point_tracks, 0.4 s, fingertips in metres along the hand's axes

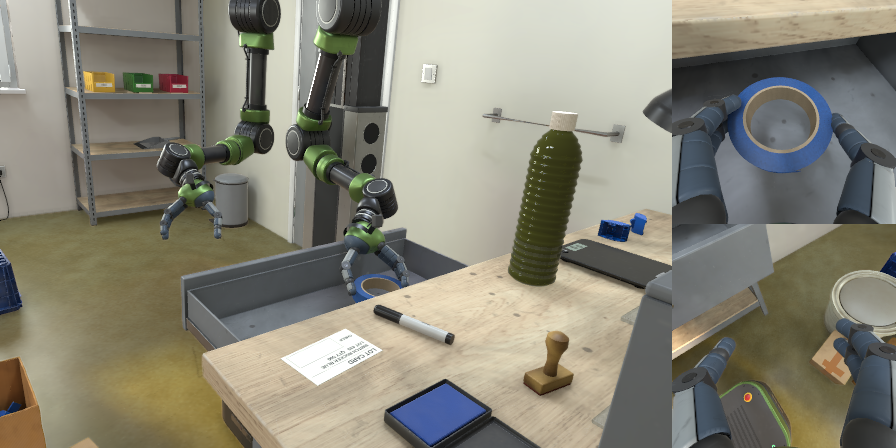R -360 21 1237, 4 86 -51, -99 -3 -12, 111, tips 0 -65 146, 12 64 146, -12 64 146. L 87 128 1027, 22 82 -52, -94 5 -32, 99, tips 0 58 146, 12 -54 148, -12 -62 146. Camera 550, 6 -94 -32
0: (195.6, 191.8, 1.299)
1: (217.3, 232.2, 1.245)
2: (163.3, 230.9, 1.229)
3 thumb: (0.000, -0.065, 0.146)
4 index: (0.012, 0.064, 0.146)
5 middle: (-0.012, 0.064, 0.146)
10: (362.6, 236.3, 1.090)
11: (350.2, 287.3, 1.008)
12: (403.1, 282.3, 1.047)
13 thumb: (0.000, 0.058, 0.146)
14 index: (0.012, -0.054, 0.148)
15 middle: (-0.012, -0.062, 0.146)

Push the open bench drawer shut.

0: (195.6, 191.8, 1.299)
1: (217.3, 232.2, 1.245)
2: (163.2, 230.9, 1.229)
10: (369.4, 187.1, 1.046)
11: (370.9, 236.7, 0.965)
12: (413.6, 230.6, 1.014)
13 thumb: (0.000, 0.047, 0.147)
14 index: (0.012, -0.050, 0.148)
15 middle: (-0.012, -0.046, 0.149)
